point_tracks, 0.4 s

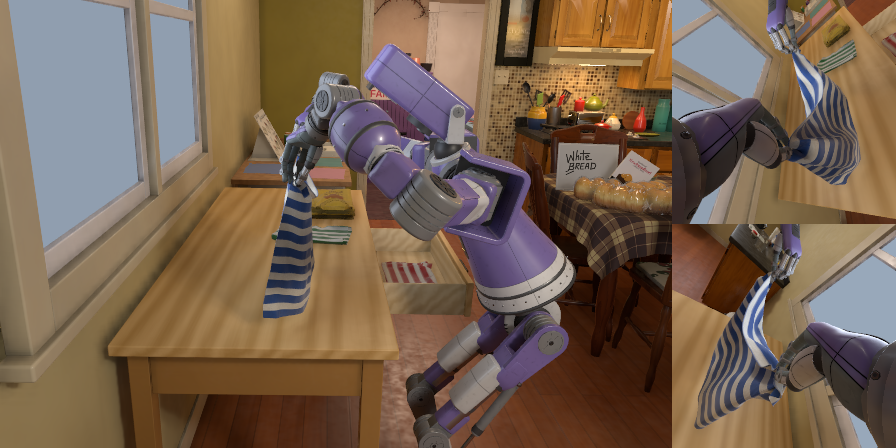R -87 -198 1549, -28 92 28, -39 16 -90, 0, tips 17 42 123, 21 57 125, 4 57 125, -13 52 122. L -83 -96 1225, -28 92 28, 42 38 -82, 0, tips 16 -43 122, 21 -58 125, 4 -58 124, -13 -55 122. Base. Camera 1450, 2 -95 -30
0: (315.3, 110.1, 1.515)
1: (305.4, 151.9, 1.559)
2: (302.2, 152.2, 1.540)
3: (0.017, 0.042, 0.123)
4: (0.021, 0.057, 0.125)
5: (0.004, 0.057, 0.125)
6: (-0.013, 0.052, 0.122)
10: (311.8, 127.1, 1.191)
11: (298.9, 181.2, 1.217)
12: (295.6, 178.2, 1.234)
13: (0.016, -0.043, 0.122)
14: (0.021, -0.058, 0.125)
15: (0.004, -0.058, 0.124)
16: (-0.013, -0.055, 0.122)
base: (0.000, 0.000, 0.000)

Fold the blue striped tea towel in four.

0: (315.3, 110.0, 1.515)
1: (305.4, 151.8, 1.559)
2: (302.2, 152.2, 1.540)
3: (0.017, 0.053, 0.118)
4: (0.021, 0.049, 0.122)
5: (0.004, 0.053, 0.123)
10: (311.8, 127.1, 1.191)
11: (298.9, 181.1, 1.217)
12: (295.6, 178.2, 1.233)
13: (0.017, -0.053, 0.118)
14: (0.020, -0.050, 0.122)
15: (0.004, -0.056, 0.123)
